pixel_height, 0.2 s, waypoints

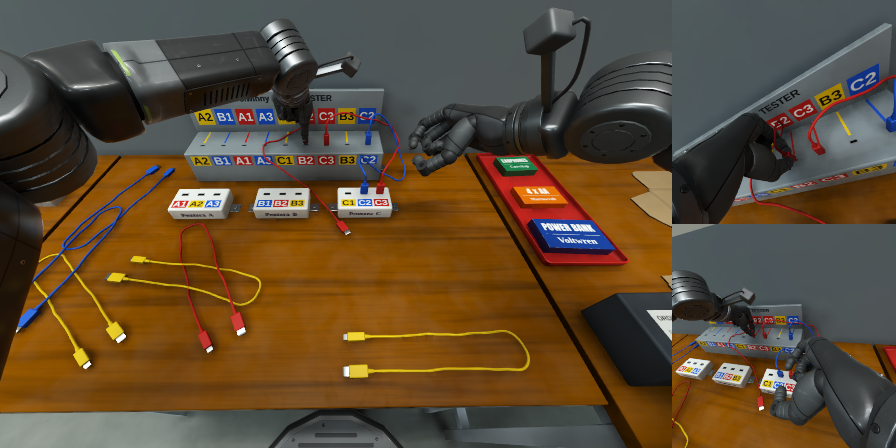R 116 233 334, -70 71 4, 5 0 100, 15, tips 17 26 106, 17 68 107, 6 43 74, -10 40 66, -21 39 60. L -73 306 535, 3 100 9, 21 8 -97, 0, tips 14 -38 124, 17 -56 126, 7 -45 62, -10 -43 56, -22 -42 51. Base. Head 0 36. Camera 423, 0 76 64, 100 0 0

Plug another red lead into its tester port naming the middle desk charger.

R409157190500500500501t500500500i500500500m500500500r500500500l500500500 L303135112500499501500t503485495i502517493m500500500r500501500l501501500 B500500500 E499500
